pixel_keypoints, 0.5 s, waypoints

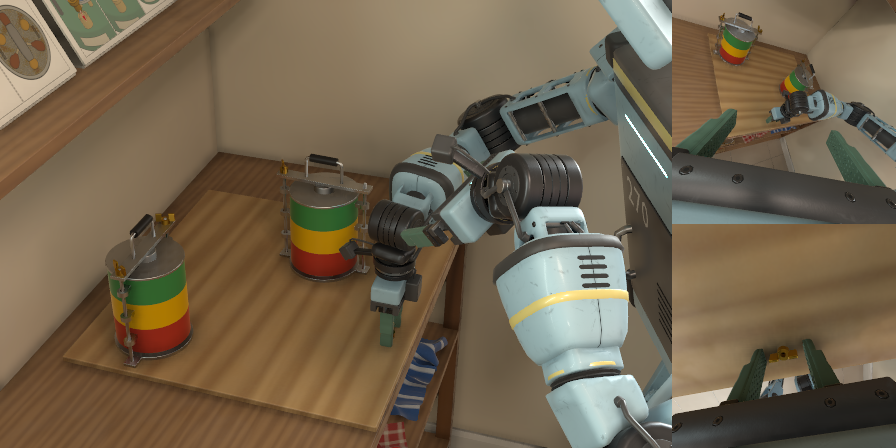R 93 178 1709, -1 85 53, 30 -50 81, 46. L 133 -23 1247, -37 8 92, 68 -65 33, 110. Base. Camera 1074, 0 -85 -53

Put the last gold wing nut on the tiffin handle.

R556573501551666511555652492 L656456500 B500500500
